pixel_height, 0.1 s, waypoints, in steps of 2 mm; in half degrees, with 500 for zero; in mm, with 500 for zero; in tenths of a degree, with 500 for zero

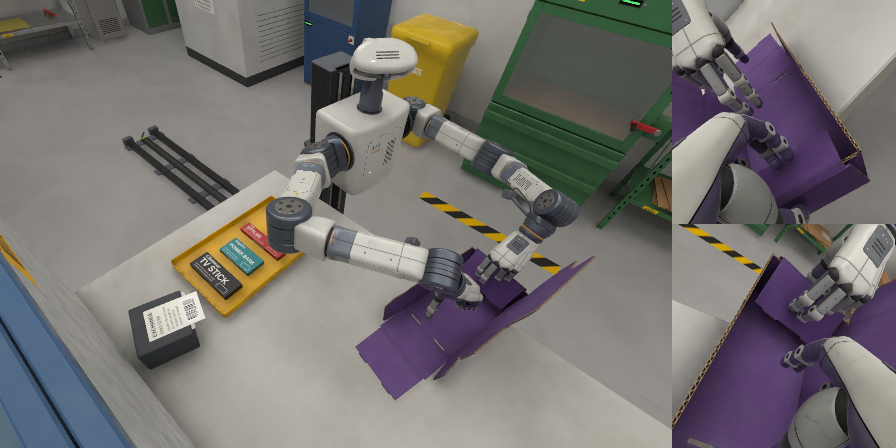R 321 706 389, 1 99 -11, 88 4 48, 96, tips 16 -11 123, 24 101 126, 6 106 125, -10 40 66, -21 39 60. L 463 715 499, 3 100 2, 80 -3 60, 44, tips 15 -18 124, 24 -76 125, 6 -76 125, -10 -40 66, -22 -39 59. Base. Camera 1663, 6 74 67, 100 -8 0

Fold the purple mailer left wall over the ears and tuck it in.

R441290500508553521500t500499499i500504499m500499500r500499500l500500500 L489270474500500501501t500500500i500500500m501500501r500500499l500500499 B500500500
